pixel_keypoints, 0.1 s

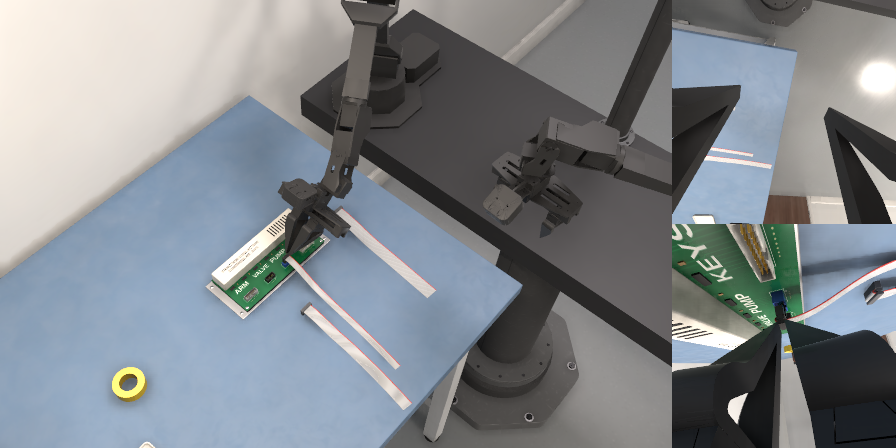R -86 47 1395, -51 83 25, 74 56 -36, 5. L 320 -4 1248, 2 61 80, 67 58 -46, 66. Camera 1217, 0 -58 -82

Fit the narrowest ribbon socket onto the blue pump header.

R485457500450532500458540501 L701425500708517500668473500
